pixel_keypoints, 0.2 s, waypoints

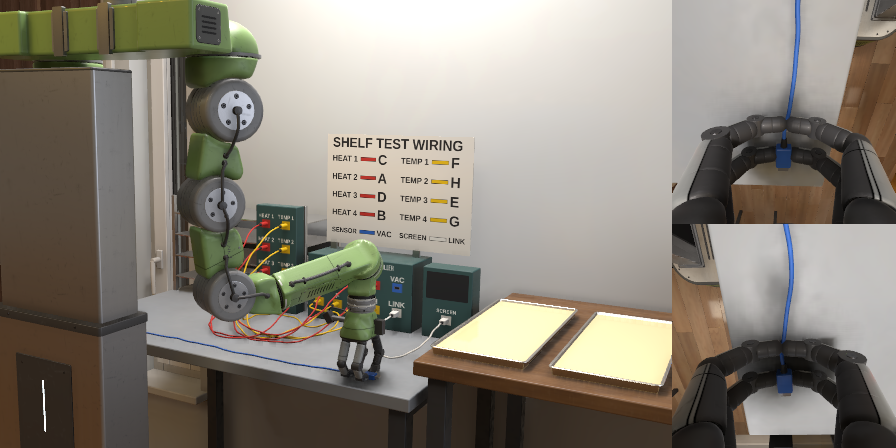R 51 327 1587, -1 99 15, 48 -12 87, 0, tips 19 -8 130, 18 5 130, -18 14 130, -18 -14 130. L -640 261 1973, -2 99 15, -48 12 -87, 0, tips 18 8 130, 18 -5 130, -18 -14 130, -18 14 129. Base. Camera 1351, 1 -99 -14

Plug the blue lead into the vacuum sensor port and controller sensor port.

R523630503521714503524710503t500509495i500486491m500487493r500514492 L260567500258634501264632500t500493495i500514491m500513492r500487493 B500500500
